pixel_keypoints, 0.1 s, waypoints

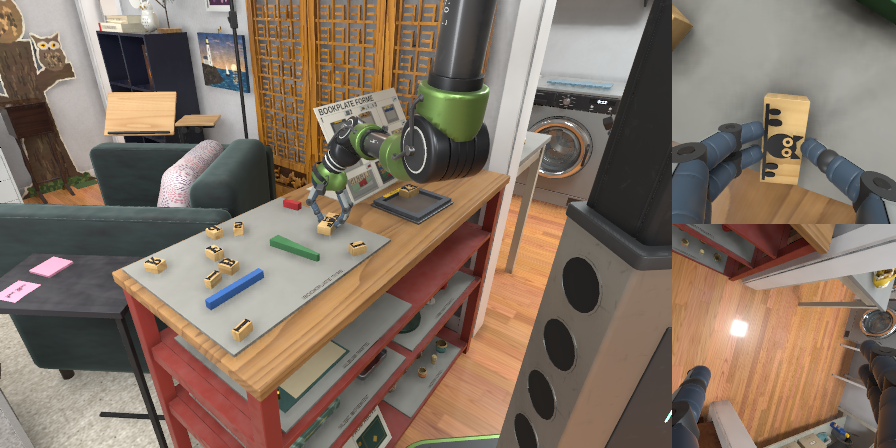R 688 -163 971, 15 40 91, 18 -91 37, 126, tips 0 -75 146, 12 74 147, -12 74 147. L -18 -15 1041, -1 87 49, -94 -17 29, 31, tips 0 23 145, 12 -25 146, -12 -25 146. Base. Camera 527, 0 -88 -48

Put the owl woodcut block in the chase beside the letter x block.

R809354500783437501779361500i500500500m500500500 L492409486486474484499477488t500488496i500511497m500511497 B500500500
